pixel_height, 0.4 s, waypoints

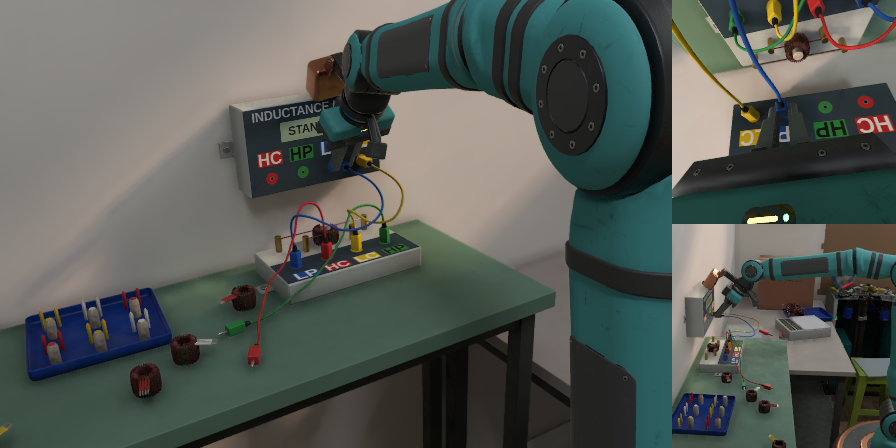R -8 302 1041, -26 78 57, -87 7 -49, 13. Camera 488, -2 37 93, 100 6 0

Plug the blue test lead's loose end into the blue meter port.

R340160185497499502487
